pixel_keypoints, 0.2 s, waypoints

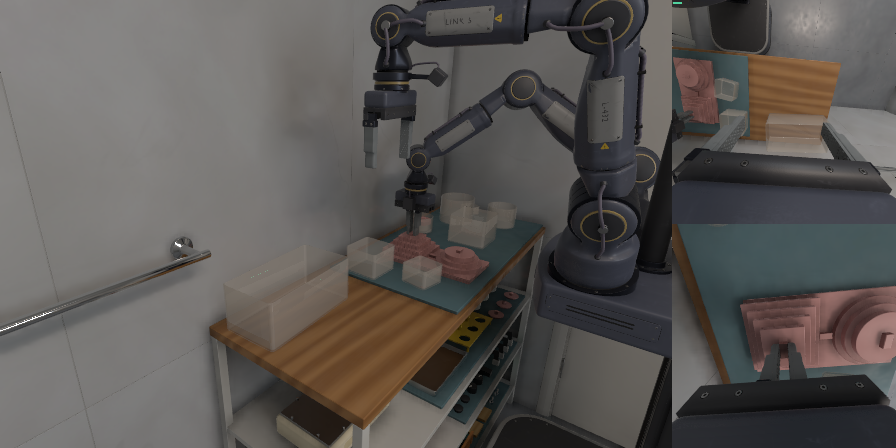R 233 20 1262, 0 94 34, 78 22 -59, 11. L 101 -129 796, 0 94 34, -63 26 -73, 110. Base. Camera 534, 0 -94 -34

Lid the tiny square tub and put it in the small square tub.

R580436500575492498580494502 L554300500532406500568391500 B500500500
